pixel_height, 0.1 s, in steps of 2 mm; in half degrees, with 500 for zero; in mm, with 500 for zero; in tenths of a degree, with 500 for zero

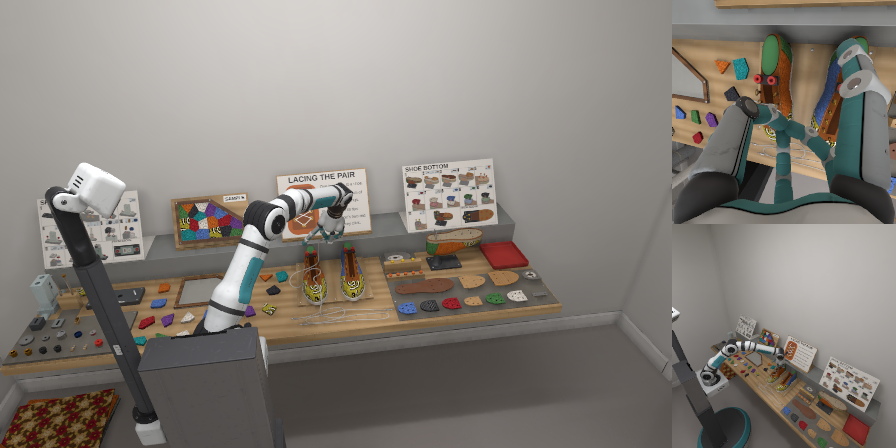R -88 970 1463, -27 92 27, 66 39 -64, 0, tips 0 -7 133, 89 -29 146, 5 6 133, -6 7 134, -91 -30 145. Base. Camera 1203, -3 53 85, 100 5 0

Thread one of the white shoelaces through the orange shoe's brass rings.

R324225144507492477501t500506495i500500500m495496496r505494495l500500500 B500500500
